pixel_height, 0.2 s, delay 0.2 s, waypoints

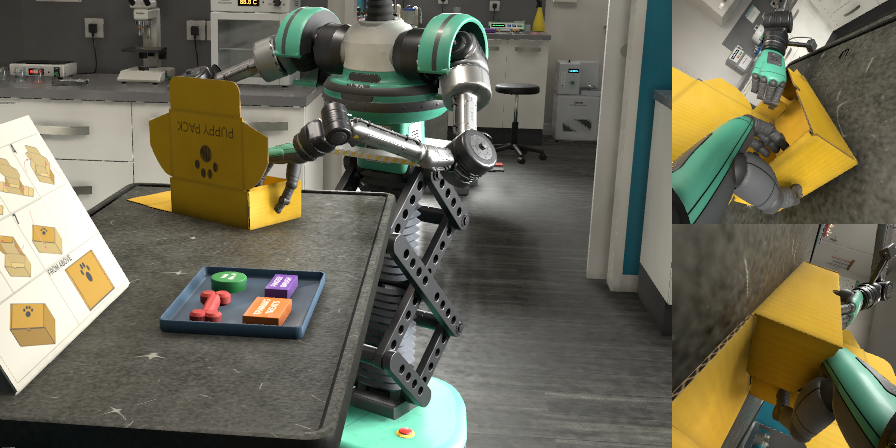R -300 437 1999, -54 40 -74, 81 -1 -59, 0, tips 17 36 108, 19 50 108, 6 45 63, -10 43 56, -22 42 51. L -127 436 1902, -31 95 -2, 76 24 -60, 48, tips 15 -16 124, 21 -76 125, 4 -83 125, -13 -85 122, -26 -83 111. Base. Camera 484, 0 25 97, 100 -2 0

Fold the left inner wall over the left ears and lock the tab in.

R185191040498499501501t503522485i504482484m500500500r500500500l501499501 L266202042496500495493t500493499i500503500m500503500r500509500l499503498 B500500500
